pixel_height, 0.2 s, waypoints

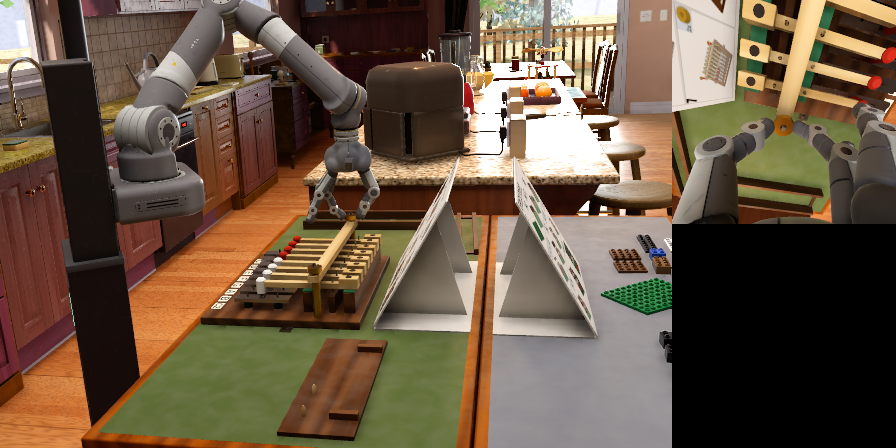R 8 489 1820, 0 100 0, -100 0 4, 23, tips 0 -25 175, 30 98 175, 0 21 178, -30 95 176. Base. Camera 627, -2 27 96, 100 6 0

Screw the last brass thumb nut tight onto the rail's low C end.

R349210139500490500487t500501500i500500500m500498499r500500500 B500500500
